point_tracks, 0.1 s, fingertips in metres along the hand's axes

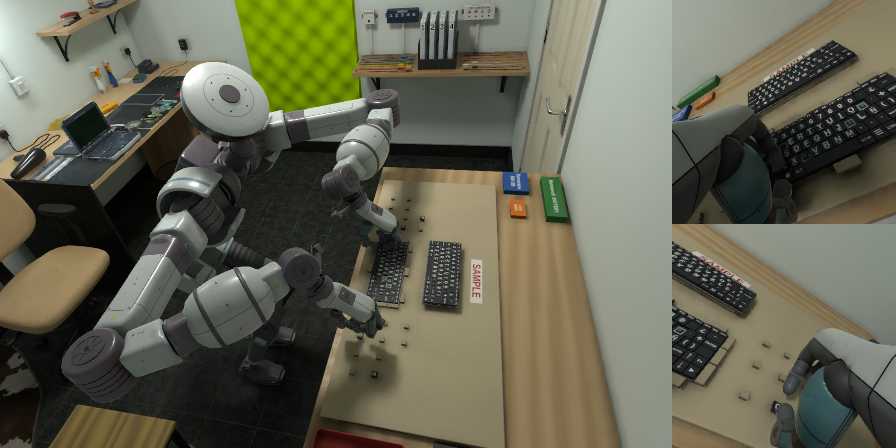R 58 267 1096, 11 76 65, 94 14 -33, 5, tips 24 40 134, 26 76 136, 9 55 92. L 136 74 1342, 5 76 65, -99 -6 15, 5, tips 24 -40 133, 27 -75 133, 8 -55 93. Camera 964, -11 -75 -65
0: (354.1, 298.9, 1.019)
1: (353.4, 328.8, 1.100)
2: (363.1, 330.9, 1.092)
3 thumb: (0.024, 0.040, 0.134)
4 index: (0.026, 0.076, 0.136)
5 middle: (0.009, 0.055, 0.092)
10: (380.0, 217.3, 1.264)
11: (375.5, 247.1, 1.344)
12: (383.5, 247.6, 1.341)
13 thumb: (0.024, -0.040, 0.133)
14 index: (0.027, -0.075, 0.133)
15 middle: (0.008, -0.055, 0.093)

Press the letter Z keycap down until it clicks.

0: (354.7, 301.3, 1.024)
1: (354.0, 330.8, 1.105)
2: (363.6, 333.0, 1.097)
3 thumb: (0.024, 0.040, 0.133)
4 index: (0.026, 0.077, 0.136)
5 middle: (0.009, 0.054, 0.092)
10: (380.0, 217.7, 1.265)
11: (374.9, 247.2, 1.345)
12: (383.3, 247.8, 1.342)
14 index: (0.026, -0.076, 0.136)
15 middle: (0.009, -0.054, 0.092)
